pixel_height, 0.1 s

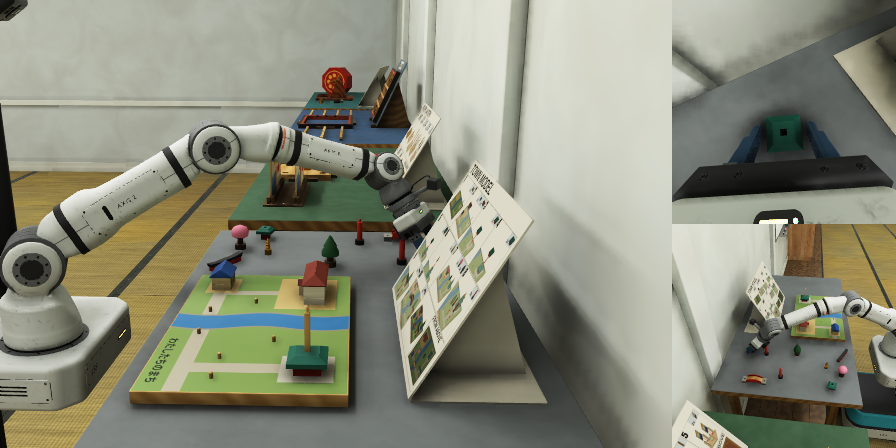R 223 473 1386, 53 82 -23, -40 1 -92, 64. Base. Camera 495, 0 28 96, 100 0 0

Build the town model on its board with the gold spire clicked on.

R437257022500500500464
